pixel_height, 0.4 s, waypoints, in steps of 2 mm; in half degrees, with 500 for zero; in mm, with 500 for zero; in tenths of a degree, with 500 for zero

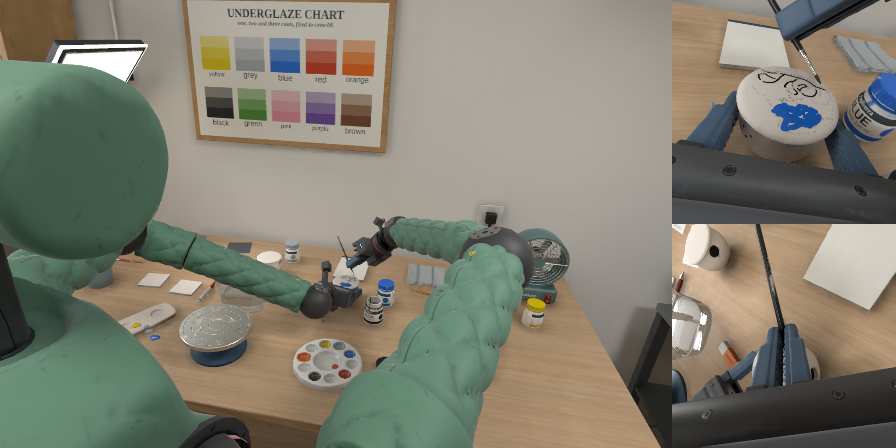R 63 649 1166, -61 71 36, 77 41 49, 4. L 47 708 1118, 41 33 85, 90 0 -43, 77. Base. Camera 1501, 1 40 91, 100 -2 0

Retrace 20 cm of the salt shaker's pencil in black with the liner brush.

R351264423500500500496 L345289394499500500490 B500500500
